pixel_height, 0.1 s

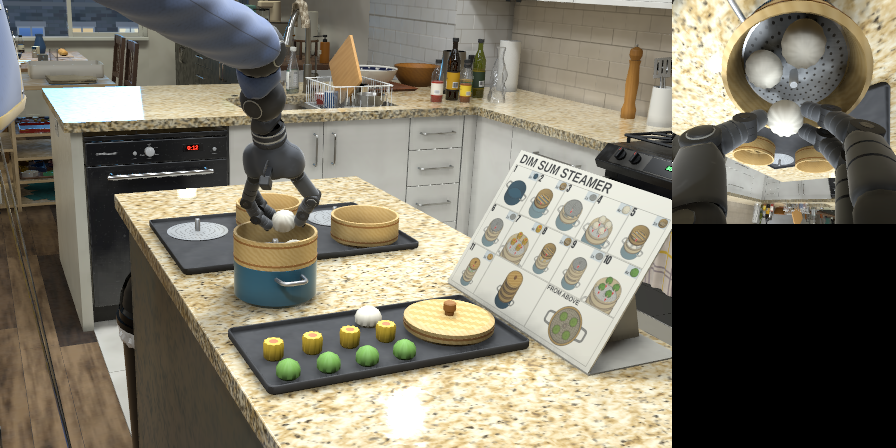R -86 434 1466, 12 90 42, -98 3 20, 38, tips 0 -31 177, 15 29 178, -15 29 178. Base. Camera 583, 1 29 96, 100 -3 0

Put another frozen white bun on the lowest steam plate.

R283218142500500500485t500503499i500498499m500497499 B500500500
